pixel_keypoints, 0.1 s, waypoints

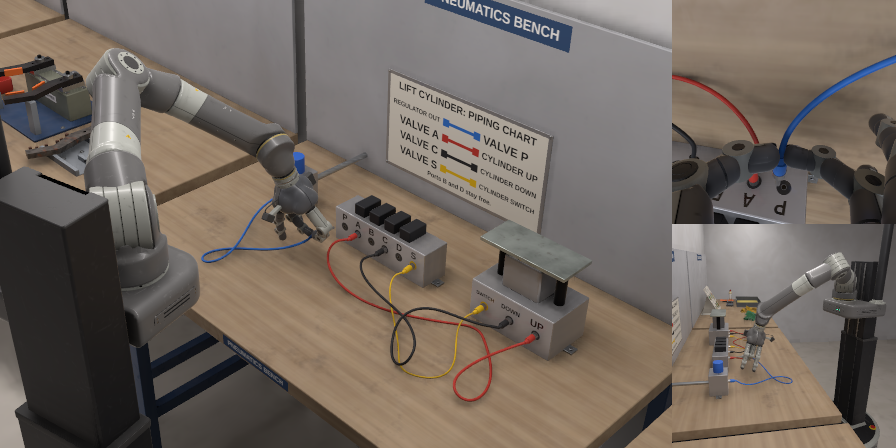R -54 29 2402, 33 74 59, -66 -26 70, 2, tips 0 -16 158, 30 94 177, 0 9 161, -30 94 176. Base. Camera 1401, 0 -84 -54

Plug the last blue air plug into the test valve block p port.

R464466503482521506478519503t500506497i500498501m500488494r500498501 B500500500
